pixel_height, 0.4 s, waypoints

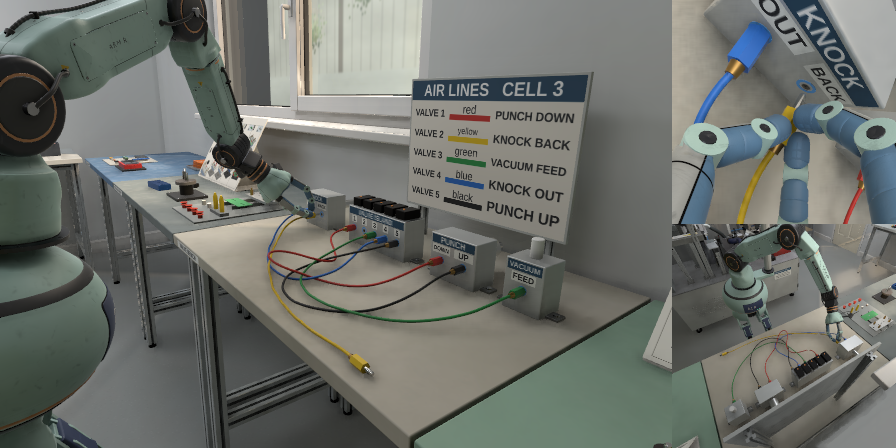R -80 296 1154, 69 68 23, 62 -41 -67, 7, tips 0 -3 144, 14 8 146, -7 15 148. Base. Camera 349, 0 28 96, 100 0 0

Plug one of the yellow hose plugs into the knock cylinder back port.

R308210053499500502493t500514490i500500500m508484494 B500500500
